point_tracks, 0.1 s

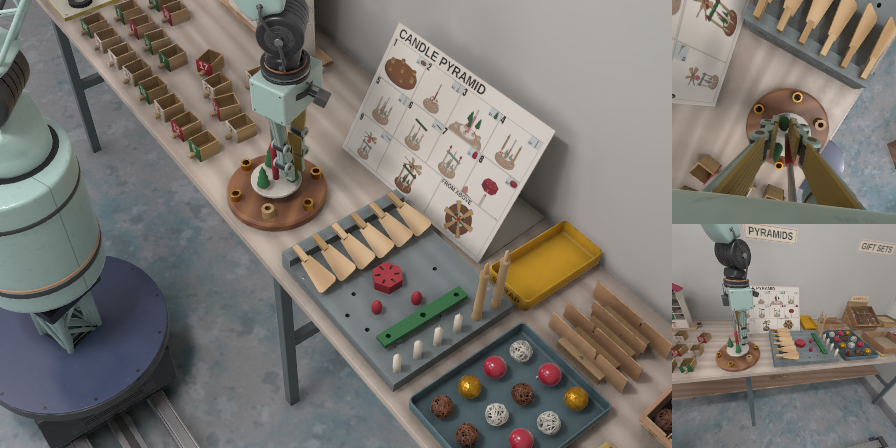R -89 -120 1710, 1 65 76, -57 62 -54, 20. Base. Camera 1281, -1 -66 -75
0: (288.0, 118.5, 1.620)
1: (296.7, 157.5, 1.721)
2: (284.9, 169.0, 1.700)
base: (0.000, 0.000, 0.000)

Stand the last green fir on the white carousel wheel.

0: (288.0, 118.9, 1.620)
1: (298.9, 155.6, 1.726)
2: (282.5, 171.7, 1.696)
